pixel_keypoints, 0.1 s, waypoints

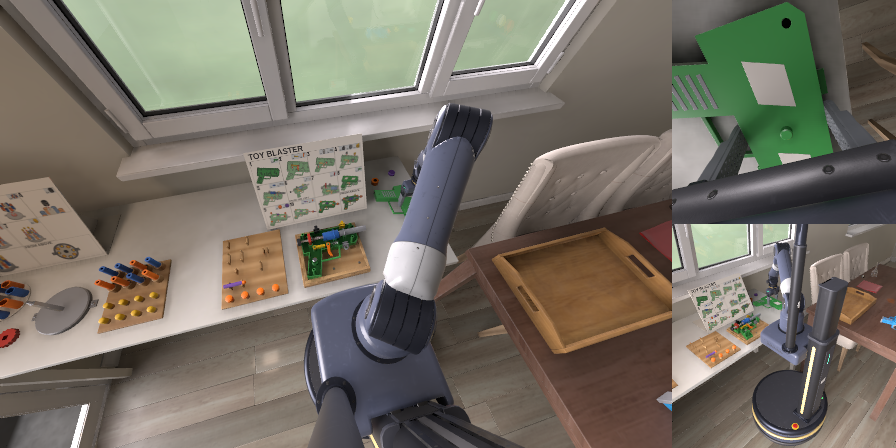R 316 -96 952, 0 52 85, 97 -21 12, 82. Base. Head -13 58. Camera 1519, 0 -53 -85

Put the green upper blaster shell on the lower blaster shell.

R588422432568458437587449442 B500500500 E500499
